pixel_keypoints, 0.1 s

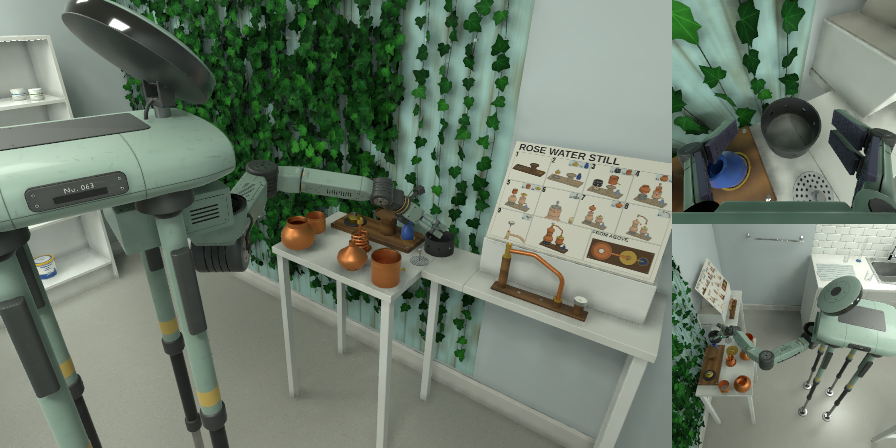R 319 2 1413, 73 40 55, 40 40 -83, 110. Base. Camera 724, -2 -90 -44

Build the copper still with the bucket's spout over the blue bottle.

R571481513587494505605518501 B500500500
